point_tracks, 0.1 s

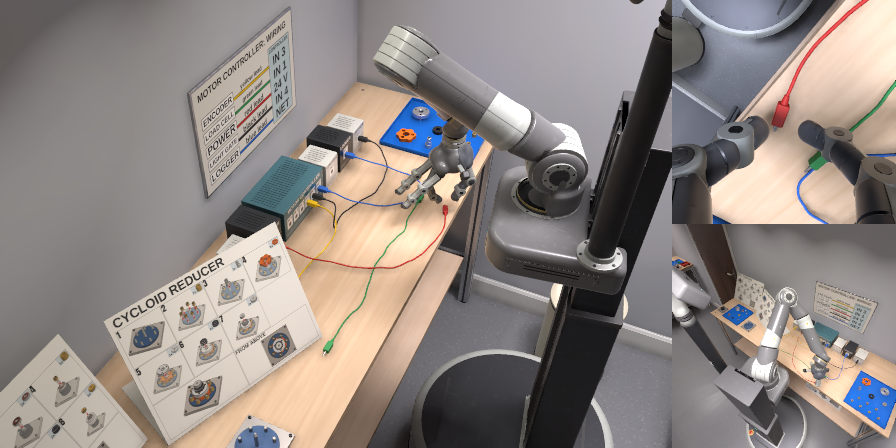R 300 -78 1973, 1 74 67, -98 14 -14, 24, tips 0 -25 176, 30 125 157, 0 23 178, -30 125 157. Camera 1346, -1 -74 -68
0: (450.3, 158.8, 1.893)
1: (453.7, 193.1, 1.977)
2: (438.0, 195.3, 1.970)
3: (0.000, -0.025, 0.176)
4: (0.030, 0.125, 0.157)
5: (0.000, 0.023, 0.178)
6: (-0.030, 0.125, 0.157)

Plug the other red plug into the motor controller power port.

0: (449.3, 162.7, 1.901)
1: (452.8, 196.7, 1.985)
2: (437.1, 199.1, 1.978)
3: (0.000, -0.026, 0.176)
5: (0.000, 0.022, 0.178)
6: (-0.030, 0.124, 0.157)
